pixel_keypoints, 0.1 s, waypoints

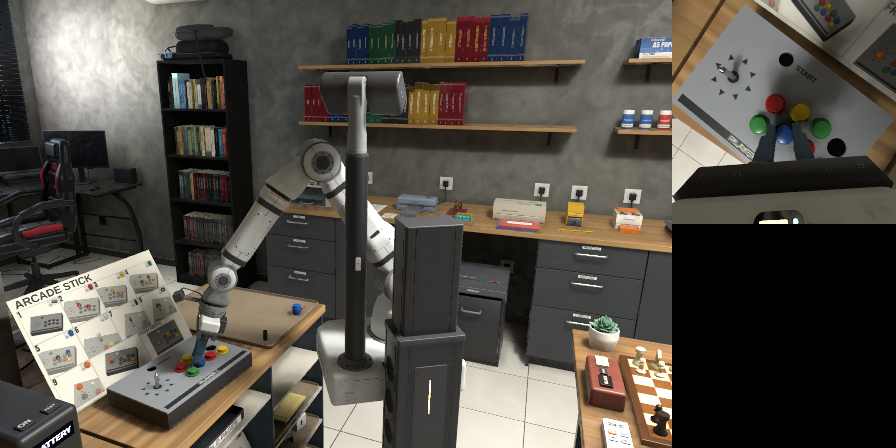R -355 336 1252, -33 93 16, -26 -25 93, 23. Base. Camera 1533, 0 -96 -27

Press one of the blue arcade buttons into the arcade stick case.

R375640502361705511361700495 B500500500
